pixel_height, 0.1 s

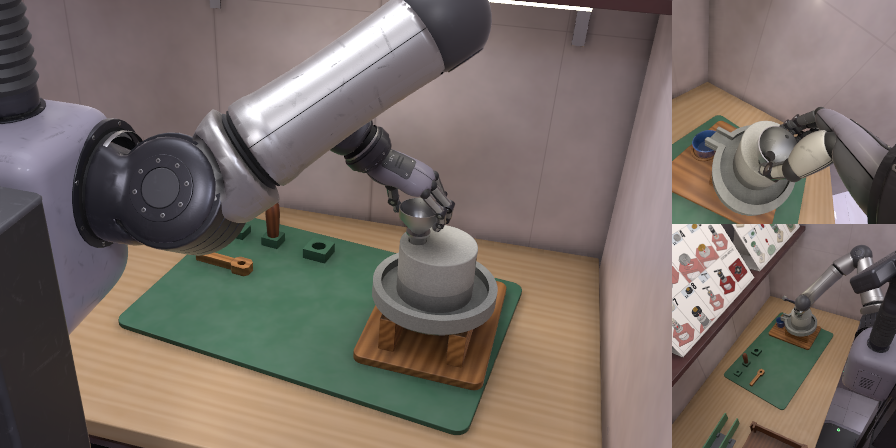R 126 536 934, 19 93 31, 91 -5 -41, 53, tips 12 10 105, 18 76 107, 3 73 105, -11 72 102. Base. Camera 764, 1 52 86, 100 -2 0

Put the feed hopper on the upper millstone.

R418214219500500500485t499513499i500499500m501490498r500501500 B500500500
